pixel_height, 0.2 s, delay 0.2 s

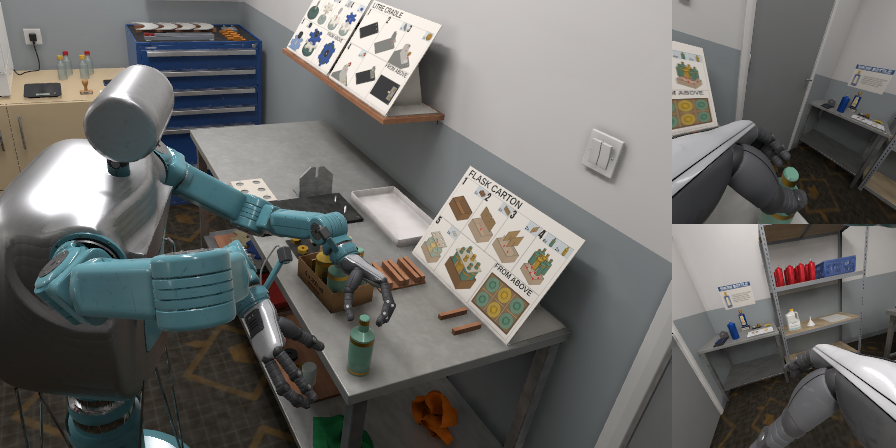R 16 651 668, 78 61 -9, -11 0 -99, 96, tips 15 -12 123, 21 106 124, 4 106 125. L 121 730 910, -8 57 -82, -100 0 9, 45, tips 15 -16 125, 21 -76 125, 4 -76 125. Base. Camera 872, 4 49 87, 100 -8 0

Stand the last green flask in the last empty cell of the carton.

L365320131500500500486t500493500i500507500m500508500 B500500500
